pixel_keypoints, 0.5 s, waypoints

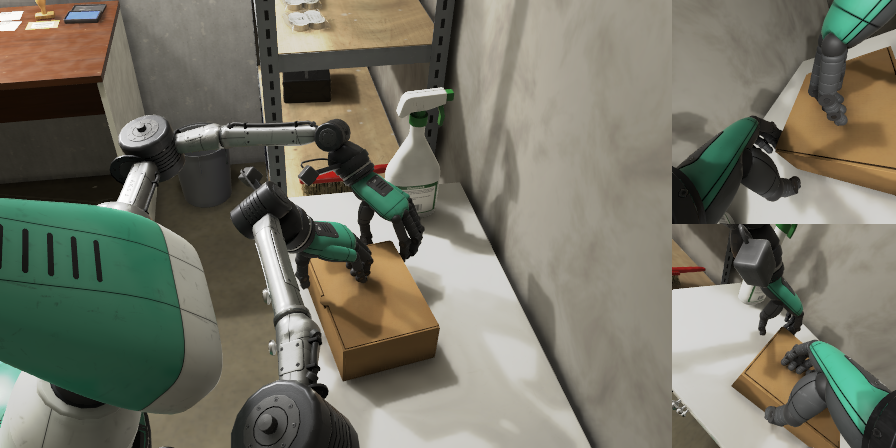R -11 79 981, 0 71 71, 90 -30 31, 67, tips 15 6 125, 21 88 125, 4 87 125, -13 88 122, -27 87 110. L 89 46 1077, 9 85 52, -82 -23 52, 52, tips 15 -14 124, 21 -80 125, 4 -80 125, -12 -81 122, -28 -83 110. Camera 795, 0 -75 -66

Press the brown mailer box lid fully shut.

R492486495468579495514555494t500500500i500500500m500500500r500500500l499503499 L546448500533531499566544502t500500500i500500500m500500500r500500500l500500500
